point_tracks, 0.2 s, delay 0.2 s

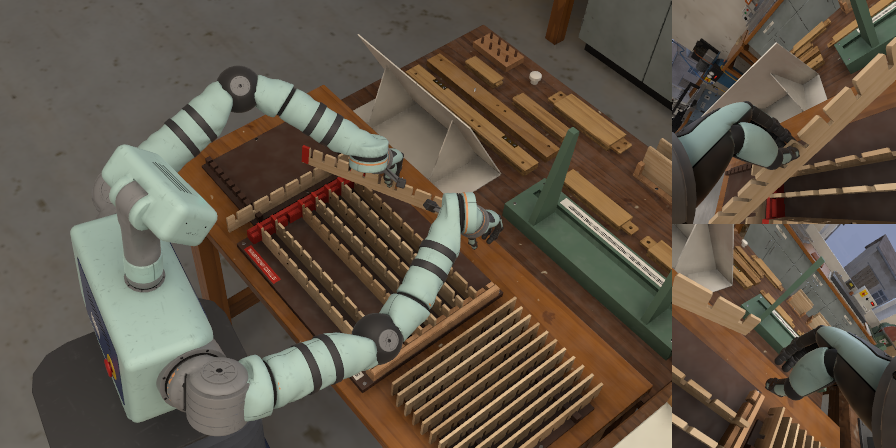R 301 35 1799, 0 62 78, 80 -47 37, 20, tips 12 23 104, 18 55 105, 3 55 105. L 122 -96 1926, 0 62 79, -47 69 -55, 2, tips 14 -32 104, 18 -46 106, 4 -46 105. Base. Camera 1585, 0 -62 -78
0: (487.4, 202.9, 1.705)
1: (472.6, 244.3, 1.791)
2: (486.7, 235.1, 1.806)
3: (0.012, 0.023, 0.104)
4: (0.018, 0.055, 0.105)
5: (0.003, 0.055, 0.105)
10: (392.7, 142.5, 1.832)
11: (387.8, 183.0, 1.920)
12: (392.0, 176.5, 1.932)
13: (0.014, -0.032, 0.104)
14: (0.018, -0.046, 0.106)
15: (0.004, -0.046, 0.105)
base: (0.000, 0.000, 0.000)

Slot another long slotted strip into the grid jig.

0: (487.3, 203.5, 1.706)
1: (472.5, 244.9, 1.793)
2: (486.7, 235.7, 1.807)
3: (0.012, 0.022, 0.104)
10: (418.5, 156.0, 1.817)
11: (411.7, 195.5, 1.907)
12: (417.8, 190.6, 1.915)
13: (0.015, -0.043, 0.100)
14: (0.017, -0.039, 0.103)
15: (0.004, -0.043, 0.103)
